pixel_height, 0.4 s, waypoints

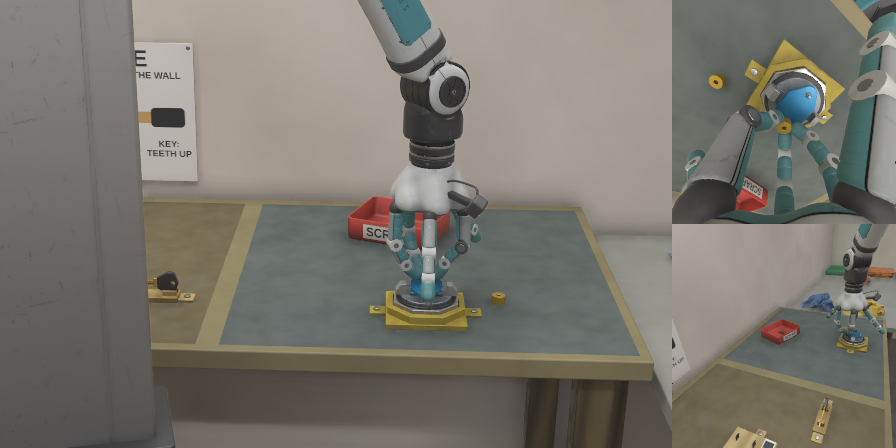R 127 590 1397, 0 100 0, -93 0 38, 14, tips 0 -15 147, 111 -36 131, 10 12 147, -8 13 146, -111 -36 131. Camera 647, 0 35 94, 100 -1 0

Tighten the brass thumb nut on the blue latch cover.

R426266057500596499486t500510496i489504509m493494496r503492496l510503508
